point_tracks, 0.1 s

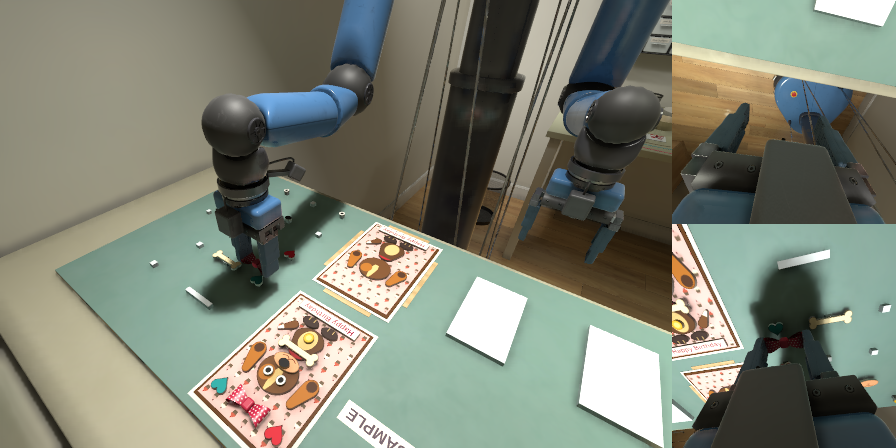R -130 58 547, -1 81 59, -80 -36 48, 51. L 387 32 586, -1 81 59, -80 -36 47, 94. Base. Camera 423, 1 -81 -59
0: (245.3, 195.7, 0.476)
1: (271.5, 267.4, 0.530)
2: (241.5, 249.5, 0.564)
10: (586.7, 181.2, 0.515)
11: (520.9, 229.5, 0.613)
12: (593.6, 254.4, 0.559)
base: (0.000, 0.000, 0.000)

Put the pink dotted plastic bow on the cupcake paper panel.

0: (285.1, 199.3, 0.470)
1: (307.0, 271.0, 0.525)
2: (275.5, 253.5, 0.558)
